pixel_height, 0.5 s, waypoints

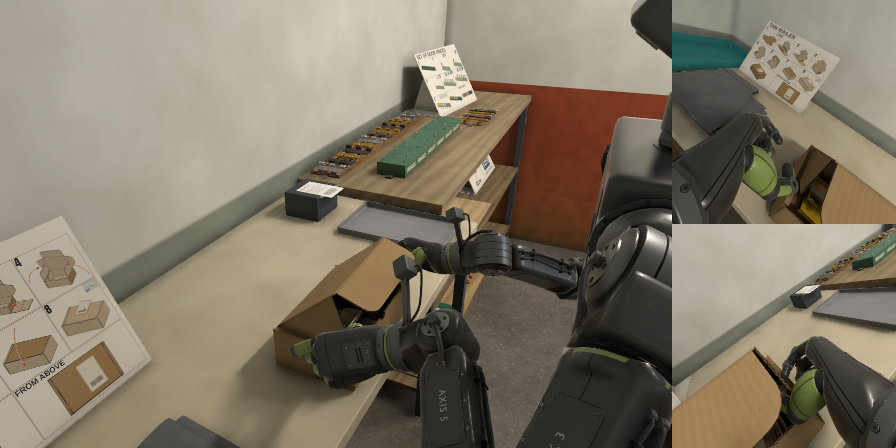R 79 540 872, -87 47 -15, -17 -1 99, 0, tips 20 34 109, 20 50 106, 7 45 63, -10 43 56, -22 41 51. L -30 509 626, -32 52 79, 92 -3 39, 18, tips 17 -24 107, 17 -71 109, 7 -44 74, -10 -41 66, -21 -39 59. Base. Camera 638, -1 44 90, 100 2 0

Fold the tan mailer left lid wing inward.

R379271097500499500500t498519485i500493500m500500501r500500500l500500500 L313304181474547466553t499535516i498465515m500500500r500500500l500500500
